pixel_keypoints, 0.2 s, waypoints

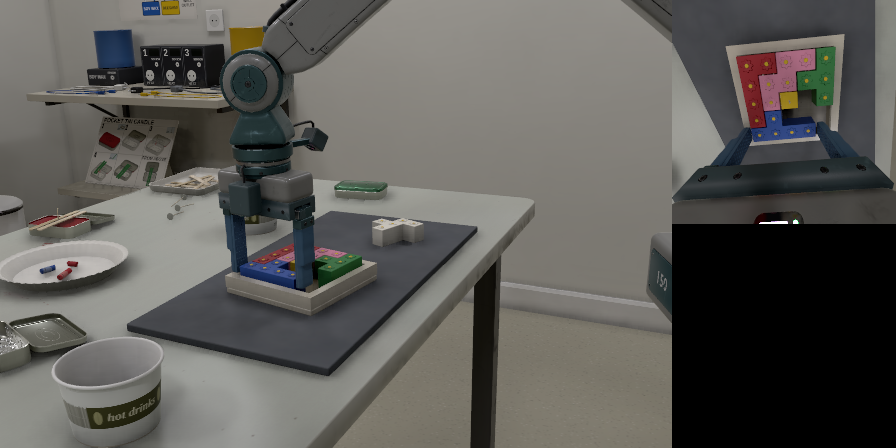R -79 54 860, 4 96 29, 80 14 -58, 93. Camera 344, -3 -96 -29

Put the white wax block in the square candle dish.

R434372499409507504474532495
